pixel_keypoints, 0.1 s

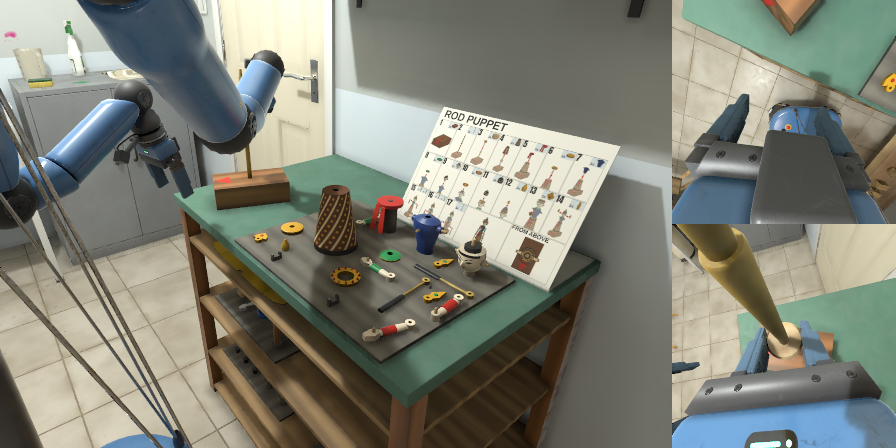R -242 -264 1199, -40 38 84, 82 -27 51, 45. L -388 -91 1086, 16 78 61, 78 28 -56, 94. Base. Camera 520, 0 -89 -45

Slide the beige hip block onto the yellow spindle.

R419309501394354497422347504 L318376500 B500500500
